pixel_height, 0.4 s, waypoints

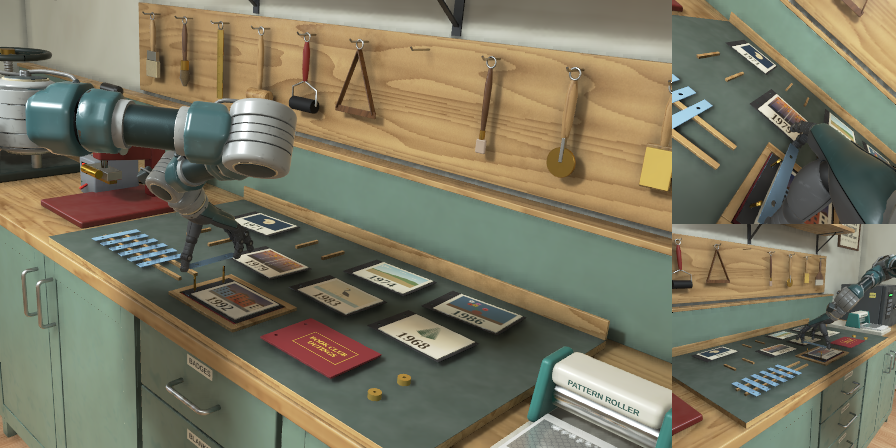R -217 525 1345, -1 100 6, 64 -5 77, 96, tips 14 -19 120, 23 126 113, 3 108 126, -15 127 113, -28 76 109. Base. Camera 612, 2 31 95, 100 -6 0

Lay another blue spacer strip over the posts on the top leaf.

R207264069500500499500t500503501i500500500m500497501r500500500l500500500 B500500500
